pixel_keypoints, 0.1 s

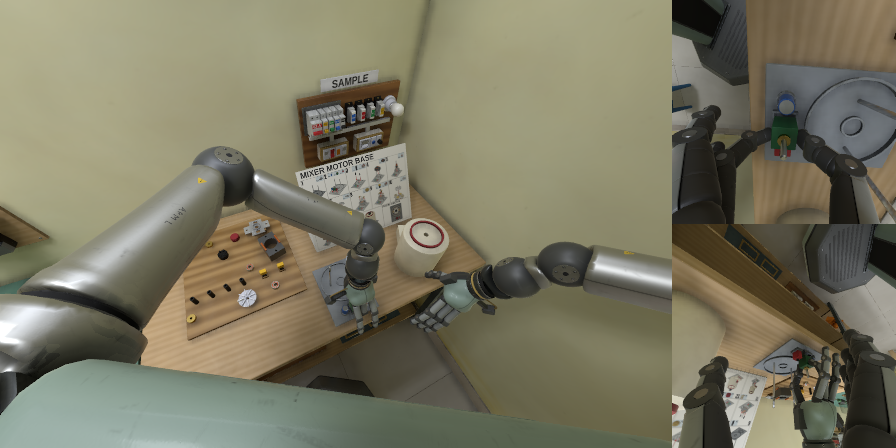R 244 201 637, -44 42 79, -36 72 -59, 126, tips 0 -75 145, 23 74 147, 0 74 147, -23 74 146. L 58 235 705, 0 64 77, -41 -70 59, 22, tips 0 21 145, 23 -77 145, 0 -19 146, -23 -78 145. Base. Head 7 51. Camera 1569, 0 -63 -78

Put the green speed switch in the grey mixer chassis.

R627596500592575500585648500t500500500i500500500m500501500r500499500 L521590507516610499521622511t500485494i500500500m500524490r500500500 B500500500
